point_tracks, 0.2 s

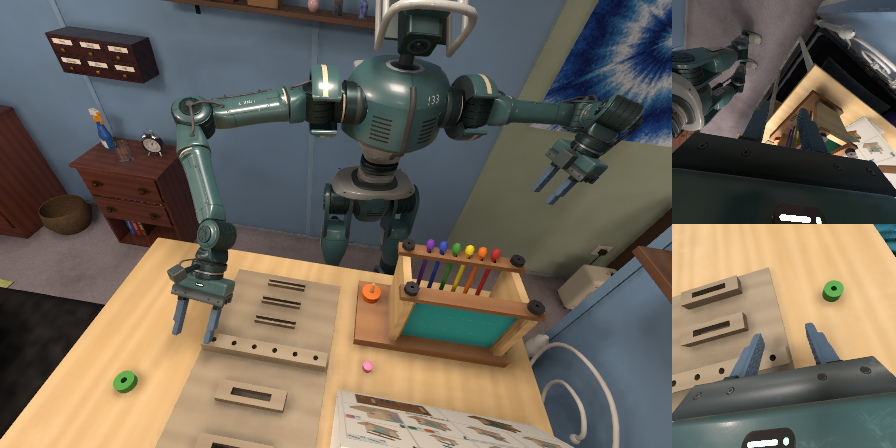R -298 226 640, -24 97 -1, -97 -24 7, 58. L 521 -76 764, -29 72 63, 22 69 -69, 39. Base. Camera 719, 9 -72 -69
0: (206.0, 275.4, 0.641)
1: (209.9, 336.2, 0.637)
2: (174.8, 326.4, 0.643)
10: (582.5, 150.6, 0.688)
11: (552.5, 200.0, 0.743)
12: (536.1, 185.2, 0.784)
base: (0.000, 0.000, 0.000)

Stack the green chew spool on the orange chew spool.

0: (186.2, 286.6, 0.623)
1: (181.2, 349.8, 0.617)
2: (151.1, 333.1, 0.635)
10: (582.5, 150.7, 0.688)
11: (552.4, 200.1, 0.743)
12: (536.1, 185.3, 0.784)
